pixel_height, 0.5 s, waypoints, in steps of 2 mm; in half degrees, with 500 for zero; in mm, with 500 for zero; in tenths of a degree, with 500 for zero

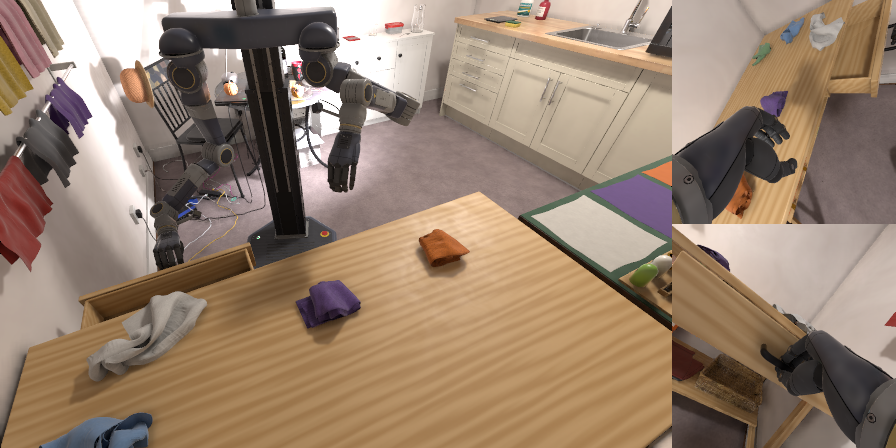R -505 758 631, 29 72 -63, 31 -69 -65, 0, tips 15 46 122, 21 53 124, 4 50 123, -12 52 122, -27 63 109. L -5 502 725, 1 100 0, 32 -1 95, 32, tips 15 -23 124, 21 -71 125, 4 -71 125, -12 -71 122, -28 -73 109. Base. Camera 1449, -2 67 74, 100 3 0

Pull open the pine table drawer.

R180264347501500500500t507527485i499479489m501495498r500493497l501498499 L338181474500500500500t500500500i500500500m500499500r500500500l500500500 B500500501
